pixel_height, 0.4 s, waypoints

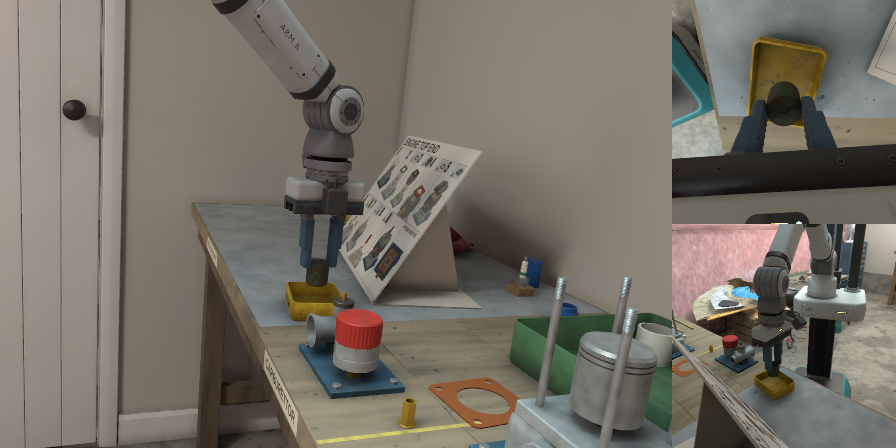R -5 224 825, -1 100 0, 91 1 42, 32. Camera 307, 2 20 98, 100 -10 0

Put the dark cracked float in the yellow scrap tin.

R315278051500500500468
